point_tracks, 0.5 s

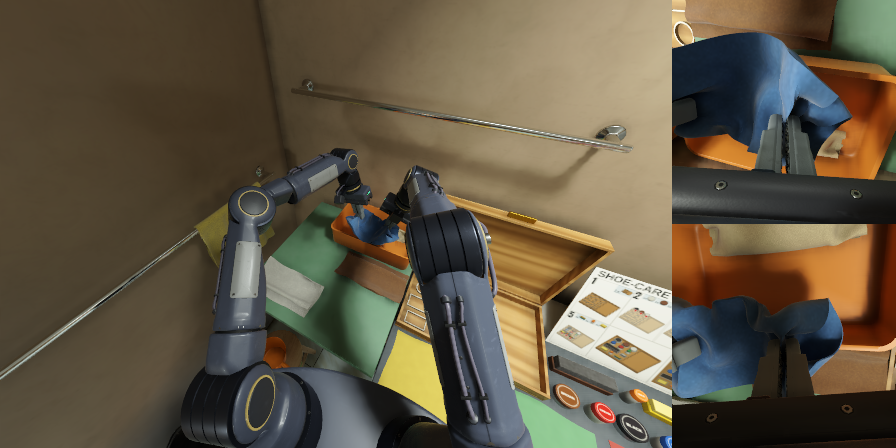R 181 4 771, -18 51 84, 86 50 -12, 4. L 87 -32 808, 30 70 65, -82 -16 55, 3. Base. Head 15 45. Camera 736, 0 -70 -71
0: (402.6, 203.7, 0.670)
1: (384.4, 222.3, 0.772)
2: (390.6, 225.8, 0.770)
10: (350.9, 187.5, 0.729)
11: (356.4, 213.7, 0.814)
12: (362.1, 214.6, 0.801)
base: (0.000, 0.000, 0.000)
head: (0.260, 0.787)

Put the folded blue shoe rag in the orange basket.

0: (403.3, 202.6, 0.713)
1: (386.3, 219.6, 0.817)
2: (392.1, 223.0, 0.814)
10: (354.4, 186.9, 0.774)
11: (359.6, 211.4, 0.860)
12: (365.0, 212.3, 0.846)
head: (0.263, 0.786)
